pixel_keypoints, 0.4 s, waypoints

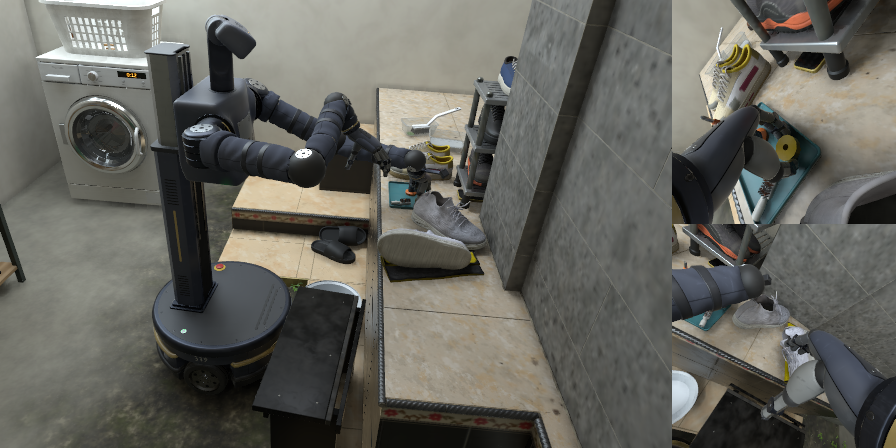R 95 -173 1541, -6 85 53, 99 12 -9, 96, tips 15 -12 123, 21 106 124, 4 106 125, -13 107 122, -28 104 102. L 313 -88 1839, -6 85 53, -46 45 -77, 39, tips 15 -19 124, 24 -73 125, 7 -74 125, -10 -40 66, -22 -39 59. Base. Camera 1564, 6 -85 -53

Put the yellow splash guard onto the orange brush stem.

R533361500 L588419500582467504585460497t500491499i500506499m499506499r500500499l501500499 B500500500
